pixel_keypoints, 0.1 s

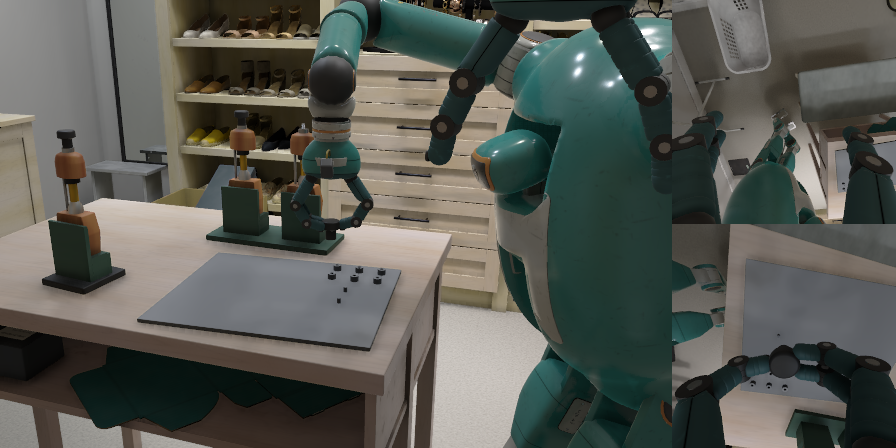R -8 9 1009, -1 95 30, -100 -2 3, 20, tips 0 -20 129, 12 16 130, -12 17 130. L 141 -47 423, 0 95 31, -87 -15 47, 126, tips 0 75 145, 12 -74 147, -12 -74 147. Base. Camera 466, 0 -95 -31

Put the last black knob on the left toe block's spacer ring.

R488361531496468533481470529t500509496i500493497m500492496 L727123501605381500828411500 B500500500
